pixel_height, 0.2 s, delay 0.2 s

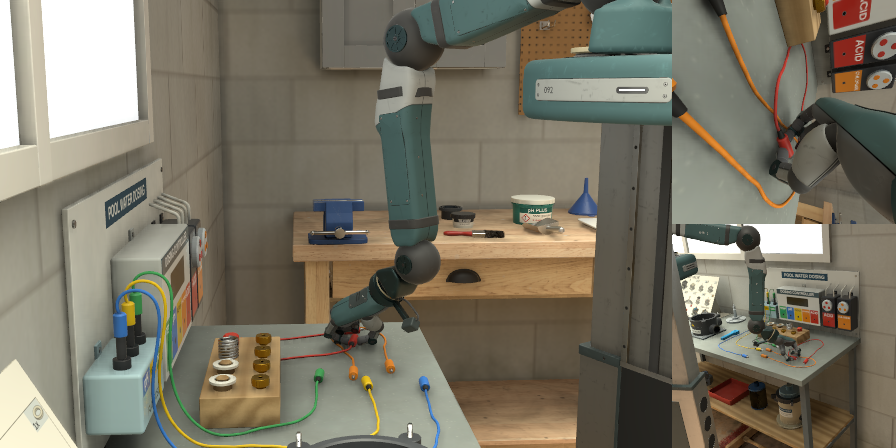R 32 464 1419, 6 83 56, -99 0 12, 1, tips 17 35 105, 19 60 106, 6 44 65. Base. Camera 463, 0 17 99, 100 0 0

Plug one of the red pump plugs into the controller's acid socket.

R353331023501496497499t501509496i501491497m500501498 B500500500
